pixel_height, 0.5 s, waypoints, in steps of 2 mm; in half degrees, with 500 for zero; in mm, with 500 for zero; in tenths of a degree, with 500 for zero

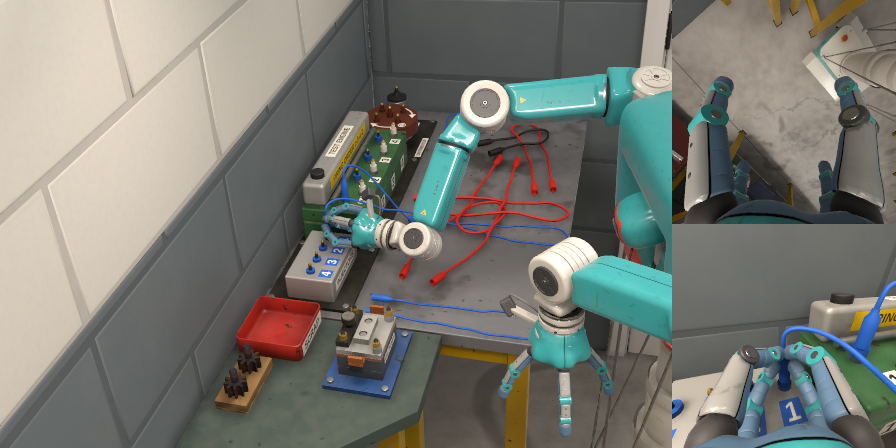R -100 973 1486, -84 4 54, 41 71 58, 8, tips 0 -8 121, 8 0 123, 0 14 122, -14 0 122. L 235 897 889, 0 100 1, 4 -1 100, 126, tips 0 73 123, 73 0 123, 0 -73 123, -73 0 123. Base. Camera 1881, -5 55 83, 100 9 0

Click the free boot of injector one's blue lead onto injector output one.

R329226446500500499492t500518487i471500478m500472480r529500479 L555389492
